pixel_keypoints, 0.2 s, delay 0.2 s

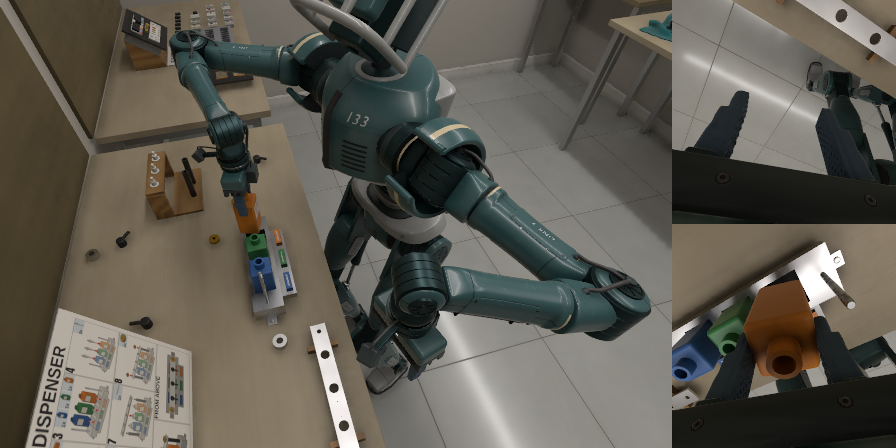R -222 -51 980, 2 67 74, 1 -74 67, 49. L 105 211 649, 2 66 75, -51 -64 58, 60. Base. Camera 1687, -2 -67 -74

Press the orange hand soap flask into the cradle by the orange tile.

R404427530415493531412469524 L572639500
